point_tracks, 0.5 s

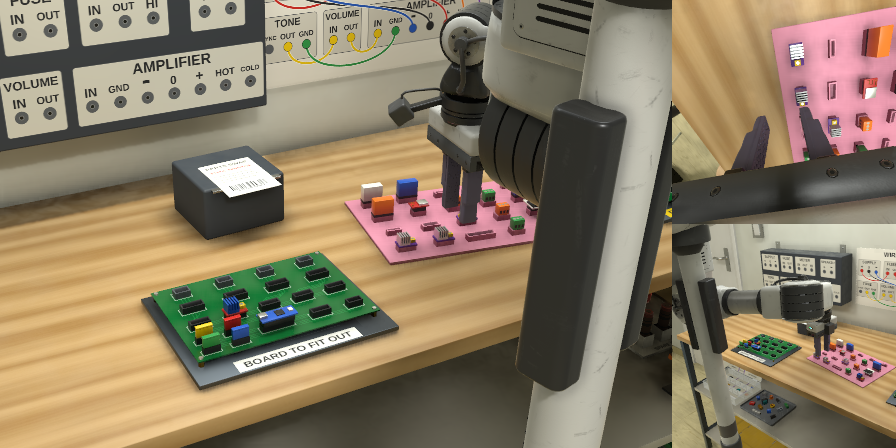R 157 -24 1233, -2 89 46, -38 -43 82, 36. Base. Camera 628, 2 -88 -47
0: (465.6, 116.5, 1.178)
1: (468.9, 213.7, 1.211)
2: (447.7, 195.5, 1.256)
base: (0.000, 0.000, 0.000)

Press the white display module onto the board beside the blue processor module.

0: (528.9, 96.0, 1.253)
1: (529.7, 188.2, 1.285)
2: (509.5, 171.6, 1.332)
